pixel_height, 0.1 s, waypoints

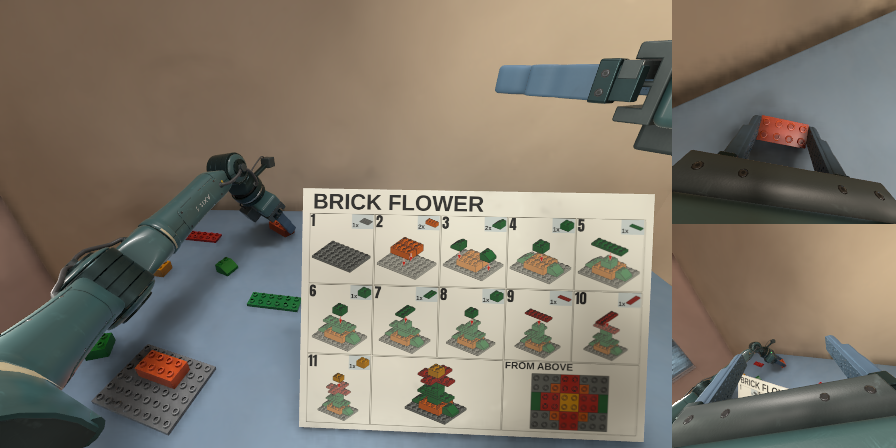R 197 35 306, -49 7 87, 87 6 49, 110. L -138 404 669, 37 84 40, 73 0 -68, 62. Base. Head 24 31. Camera 428, 0 52 85, 100 0 0

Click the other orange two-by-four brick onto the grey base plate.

R555079393 L277214049500500499490 B500500500
